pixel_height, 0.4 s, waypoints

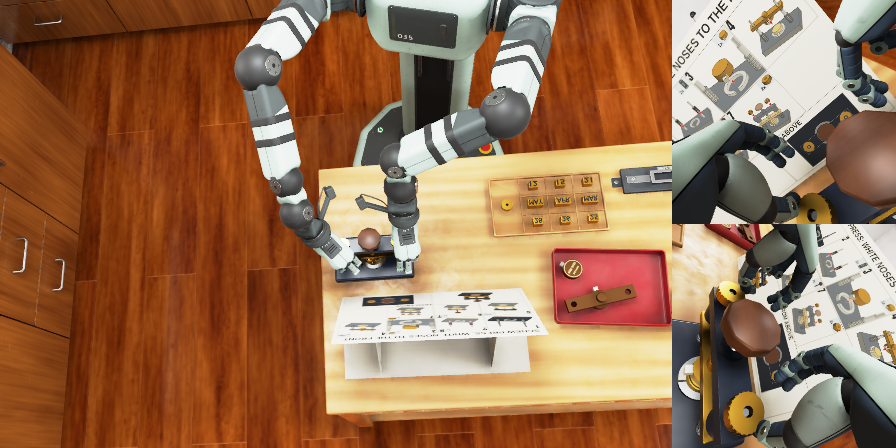R -153 1499 431, 2 100 9, 69 5 -72, 39, tips 10 15 104, 20 67 105, 6 67 105, -8 34 55. L -29 1496 431, -7 100 3, -17 -4 98, 30, tips 2 -24 102, 20 -67 106, 5 -67 105, -9 -34 55. Base. Camera 1637, -11 94 32, 99 11 0

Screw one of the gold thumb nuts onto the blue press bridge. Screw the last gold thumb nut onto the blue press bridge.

R342244141491499503501t503498501i500499500m500497499r500500501 L398239141498497492514t510518502i500502500m500501500r500500500 B500499499
